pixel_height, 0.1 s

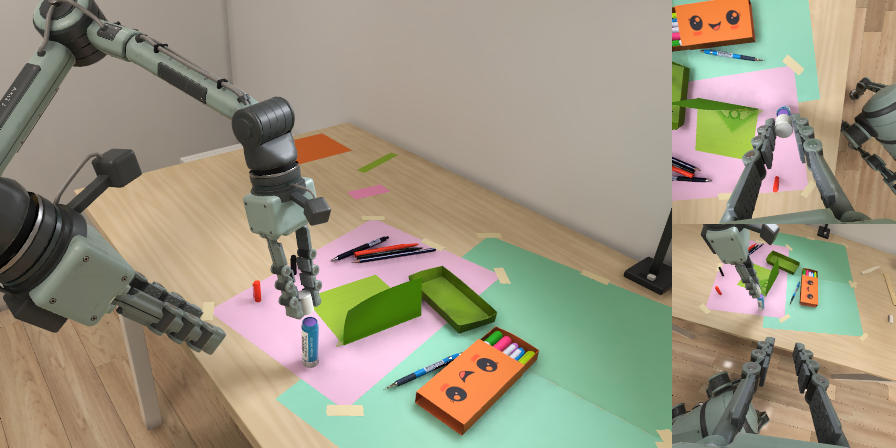R -127 342 402, 48 77 42, 66 0 -75, 30. L -40 479 618, 18 97 -14, -62 0 -78, 24. Camera 589, 1 51 86, 100 -1 0

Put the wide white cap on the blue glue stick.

L302300105500500500476
